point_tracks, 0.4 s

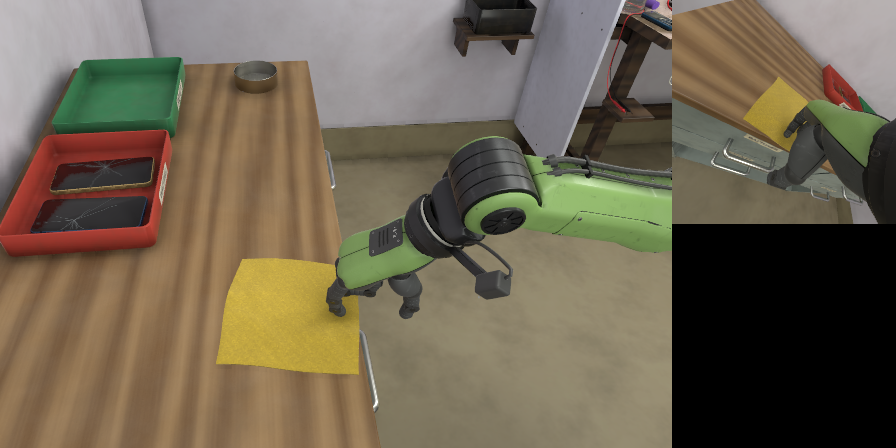R 43 100 610, 5 63 77, -100 -1 8, 41, tips 15 8 125, 15 85 126, 6 44 74, -10 40 66. Camera 507, 2 -73 -68
0: (372.0, 247.0, 0.517)
1: (397.8, 308.8, 0.607)
2: (345.4, 307.4, 0.612)
3: (0.015, 0.008, 0.125)
4: (0.015, 0.085, 0.126)
5: (0.006, 0.044, 0.074)
6: (-0.010, 0.040, 0.066)

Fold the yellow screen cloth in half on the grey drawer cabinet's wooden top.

0: (401.7, 249.8, 0.534)
1: (397.2, 318.7, 0.622)
2: (347.2, 309.5, 0.616)
4: (0.015, 0.086, 0.126)
5: (0.006, 0.044, 0.073)
6: (-0.010, 0.040, 0.065)
